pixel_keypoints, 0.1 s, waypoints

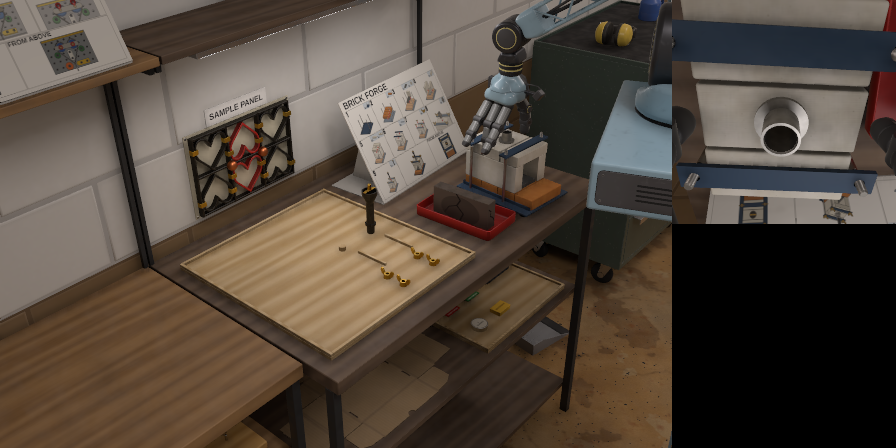R 455 -238 2090, 5 85 52, -76 37 -54, 134, tips 0 -79 176, 30 120 161, 0 78 179, -30 125 157. Base. Camera 1052, -5 -86 -51

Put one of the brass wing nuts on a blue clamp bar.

R671273481683327479651349484t500509500i500505495m500487500r500499500 B499500500
